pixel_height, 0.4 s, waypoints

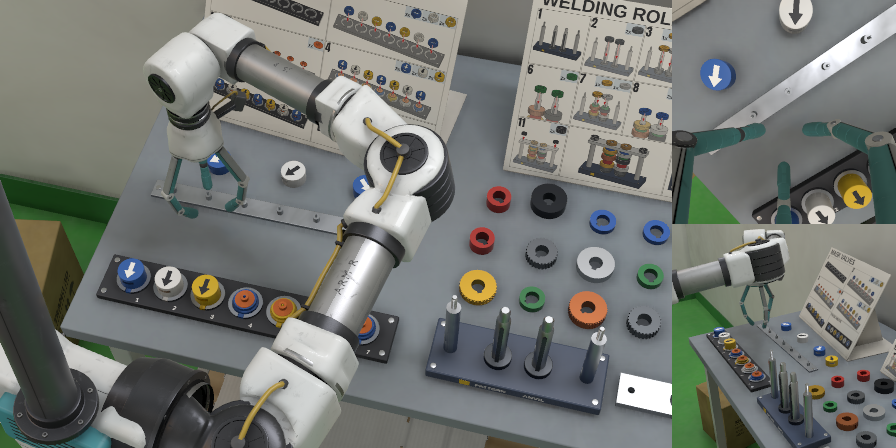R -254 1403 990, 0 100 -1, 18 -1 -98, 48, tips 0 -31 199, 27 15 199, -26 15 200. Base. Camera 1468, -4 83 56, 100 4 0

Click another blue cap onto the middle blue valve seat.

R215146054502527500501t500500500i500500500m500500500 B500500500
